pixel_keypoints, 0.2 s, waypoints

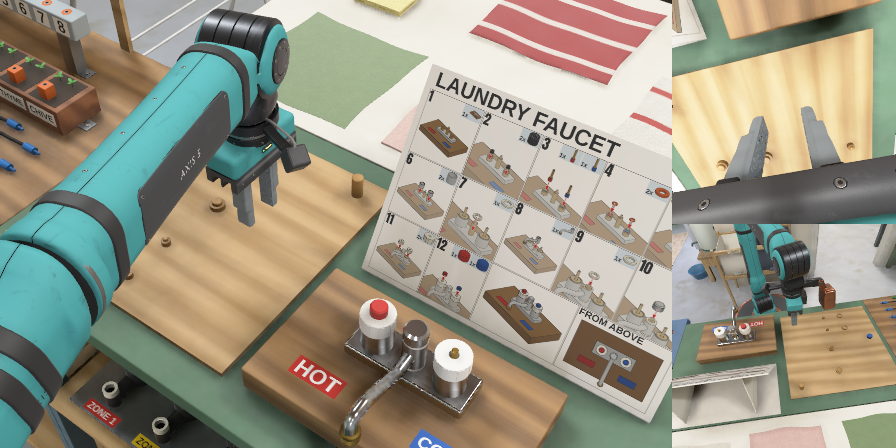R -98 -23 1011, 0 70 72, -58 59 -57, 34. Camera 873, 0 -69 -72

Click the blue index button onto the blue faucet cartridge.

R374326539396419535369453536
